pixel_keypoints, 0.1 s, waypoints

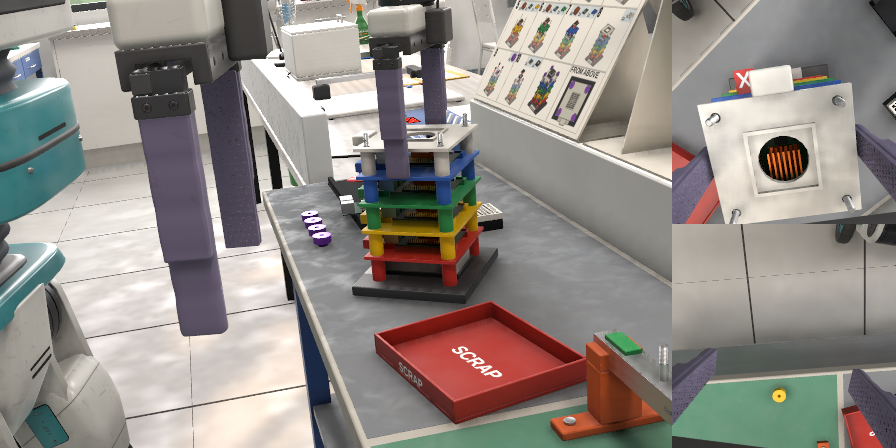R -68 25 508, 11 95 30, 4 -31 95, 128. L 95 -83 958, 10 95 30, 41 -32 86, 128. Base. Camera 379, -11 -95 -30

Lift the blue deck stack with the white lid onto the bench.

R357265500 L574251504601384504560433504 B500500500
